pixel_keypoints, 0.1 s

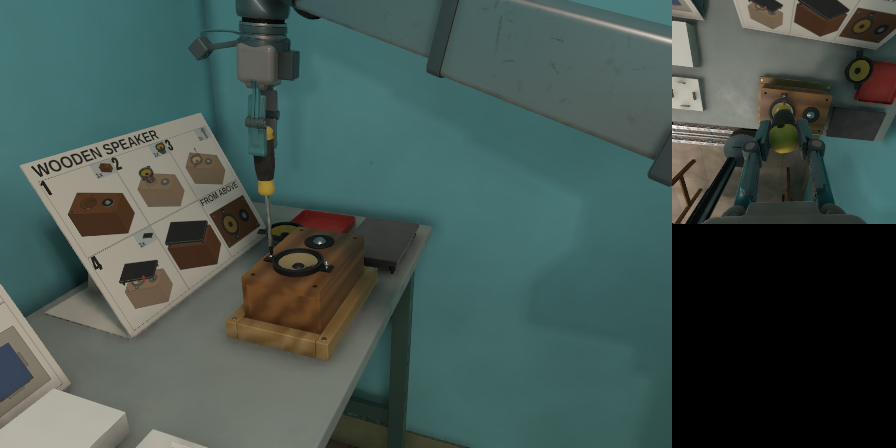R -105 -120 715, -6 91 41, 22 -39 89, 32. Base. Camera 466, -1 -92 -40

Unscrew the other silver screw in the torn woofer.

R424245493413379515439371486 B500500500
